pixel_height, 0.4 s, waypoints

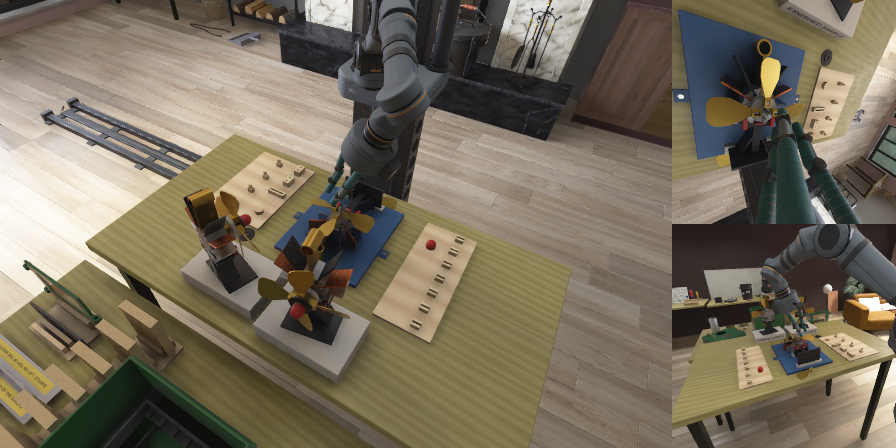R 7 620 680, -38 91 18, -87 -28 -41, 24. Base. Camera 745, 1 73 69, 100 -1 0

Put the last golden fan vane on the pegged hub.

R351171144467523481503 B500500500
